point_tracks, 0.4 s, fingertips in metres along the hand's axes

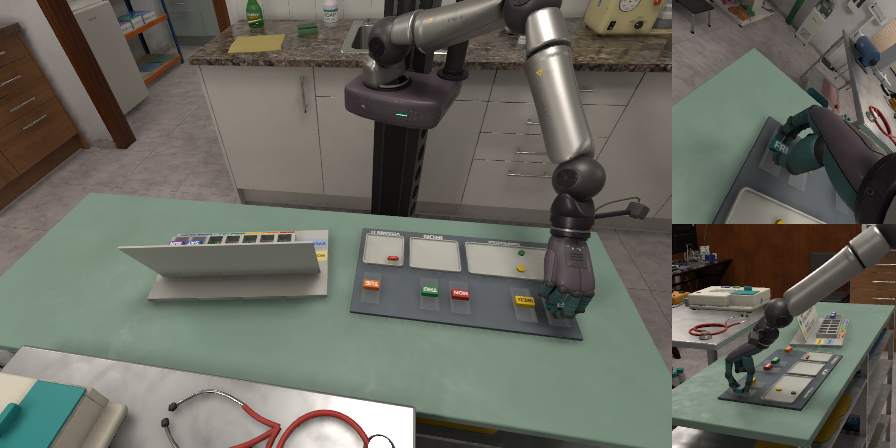R 422 151 656, 4 72 69, -16 69 -71, 14, tips 15 32 125, 24 61 126, 6 61 125, -10 40 62, -21 39 56. Base. Camera 1414, -4 -72 -69
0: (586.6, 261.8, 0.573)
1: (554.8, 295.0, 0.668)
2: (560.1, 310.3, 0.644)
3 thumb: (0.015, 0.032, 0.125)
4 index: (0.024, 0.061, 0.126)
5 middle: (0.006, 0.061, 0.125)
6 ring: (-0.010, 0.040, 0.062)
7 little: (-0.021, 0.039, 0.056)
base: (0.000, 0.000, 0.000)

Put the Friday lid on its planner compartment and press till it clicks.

0: (588.7, 257.9, 0.567)
1: (557.4, 295.1, 0.657)
2: (560.6, 304.1, 0.643)
3 thumb: (0.016, 0.040, 0.122)
4 index: (0.023, 0.056, 0.125)
5 middle: (0.006, 0.056, 0.124)
6 ring: (-0.010, 0.040, 0.059)
7 little: (-0.021, 0.040, 0.053)
